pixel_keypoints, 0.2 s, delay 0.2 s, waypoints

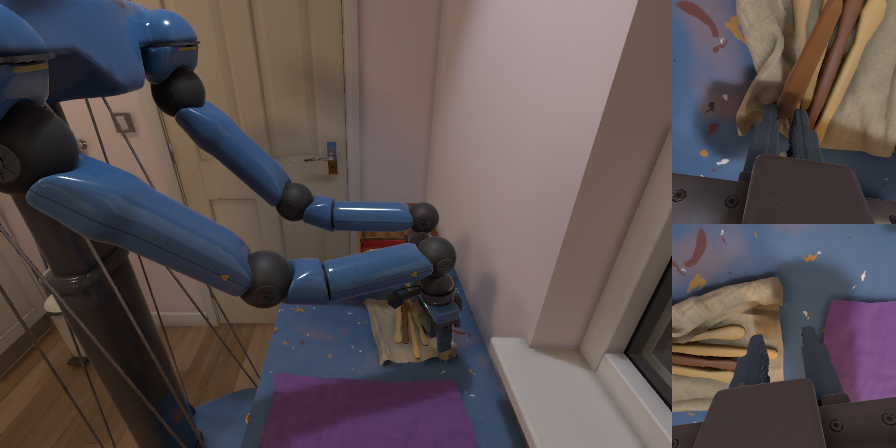R 228 253 774, 17 86 48, 21 44 -87, 32. L 218 192 929, 4 93 38, -100 2 7, 13. Base. Camera 1504, -5 -87 -48

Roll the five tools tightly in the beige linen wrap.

R600604495593653499609679493 L583546500575606500585606500 B500500500
